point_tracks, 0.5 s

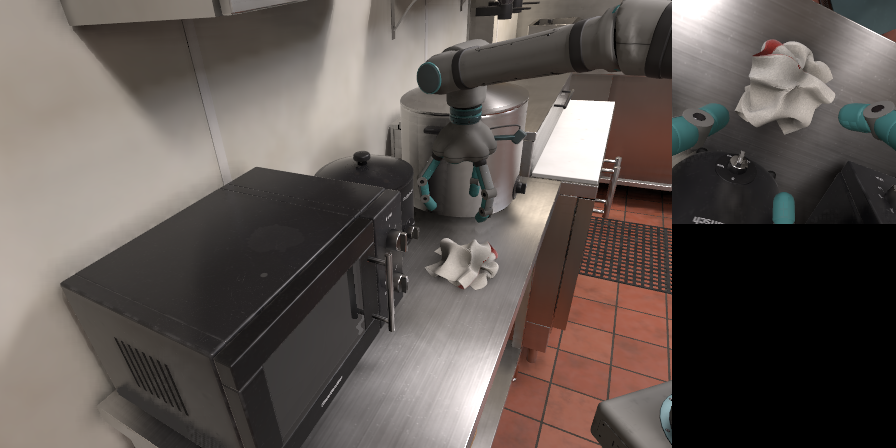R 271 -48 931, 11 86 50, -62 46 -64, 105, tips 0 -62 179, 54 31 179, -54 31 179. Camera 633, -10 -86 -51
0: (463.1, 148.3, 0.871)
1: (472.9, 189.1, 0.971)
2: (447.8, 213.8, 0.891)
3: (0.000, -0.062, 0.179)
4: (0.054, 0.031, 0.179)
5: (-0.054, 0.031, 0.179)

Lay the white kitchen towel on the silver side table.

done
